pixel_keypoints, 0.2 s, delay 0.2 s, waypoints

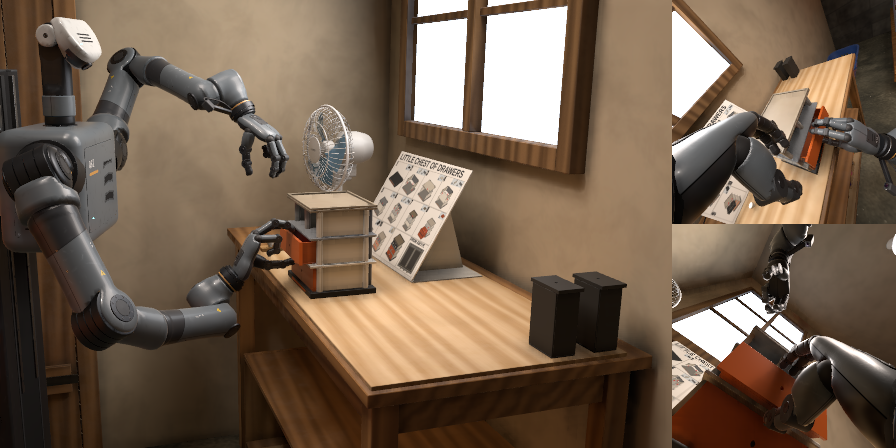R -110 48 1672, 95 -8 32, -1 -98 -21, 63, tips 17 7 124, 27 86 125, 6 86 125, -13 40 67. L -177 -128 1739, -1 98 21, -92 -10 39, 50, tips 17 -13 123, 27 -80 124, 6 -80 124, -13 -40 67. Base. Camera 1262, 1 -98 -21

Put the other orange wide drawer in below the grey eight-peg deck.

R393537497445558497444502497t500500500i500501500m500500500r500501498 L425343500412417501439420499t501499500i500500500m500499500r500500500 B500500500
